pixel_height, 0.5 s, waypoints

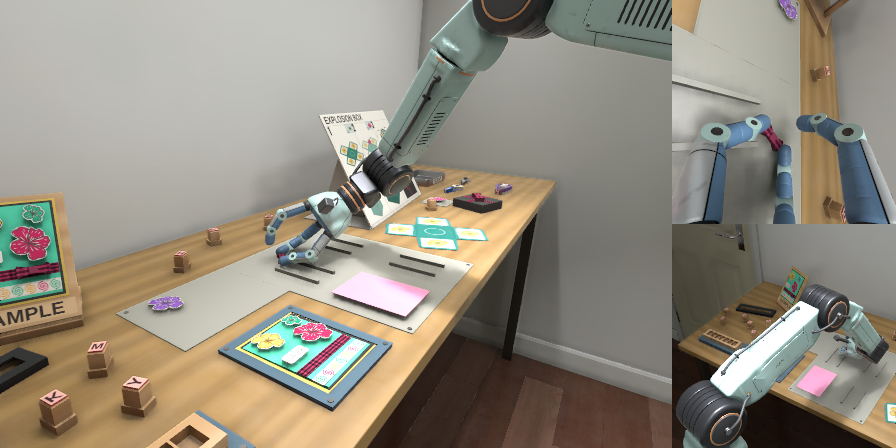R -99 284 721, -80 57 -20, -49 -41 77, 37, tips 0 -26 147, 22 12 146, -24 14 147. Base. Camera 308, 1 31 95, 100 -2 0

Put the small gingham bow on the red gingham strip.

R279236049500500500497t500501500i500500500m502498499 B500500500
